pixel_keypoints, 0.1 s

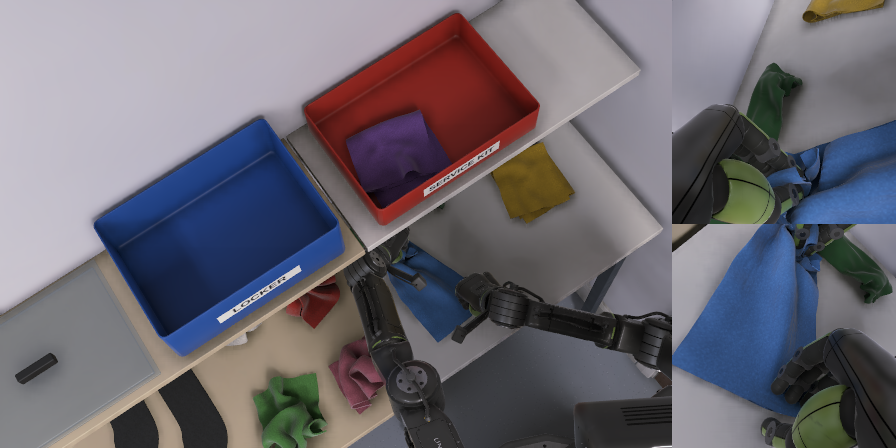R 286 179 1968, 17 46 87, -51 -71 48, 21, tips 15 29 124, 21 65 125, 4 65 125, -12 65 121, -28 67 109. L 132 60 2010, 12 31 94, -37 90 -25, 0, tips 16 -38 124, 22 -53 126, 4 -51 126, -13 -47 121, -28 -49 110. Base. Camera 1932, -10 -37 -92

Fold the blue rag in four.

R639598498648646497635620498t500500500i499500501m500500501r500500500l500500500 L557515500559547500562534500t503470485i497520491m501509494r500500500l500500500 B500500500
